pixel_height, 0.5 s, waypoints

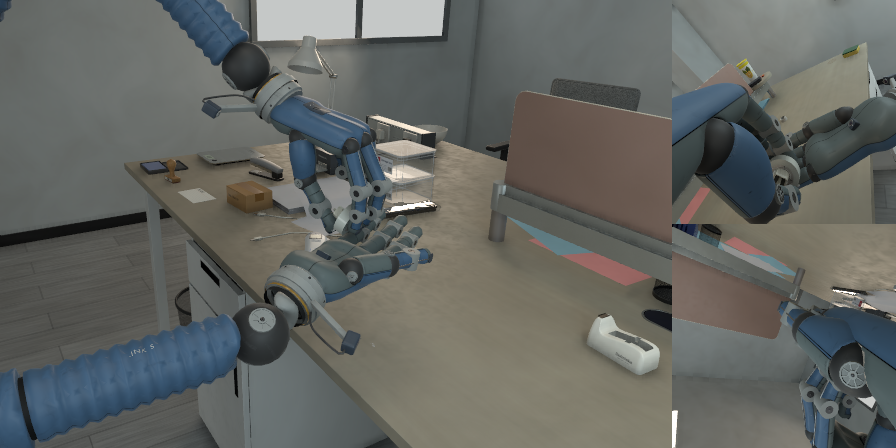R 100 290 886, 45 -81 37, 32 54 78, 45, tips 92 165 119, 46 229 155, 8 245 162, -30 231 155. L 26 361 937, 25 96 -11, -85 27 45, 28, tips 26 -43 197, 41 -95 199, 11 -97 198, -19 -68 91. Camera 625, 1 37 93, 100 -2 0

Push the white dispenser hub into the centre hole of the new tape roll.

R405200318512499520499t500500500i500500500m500500500r498500500 L352217265511500517479t501490499i499506499m499504499r500499499
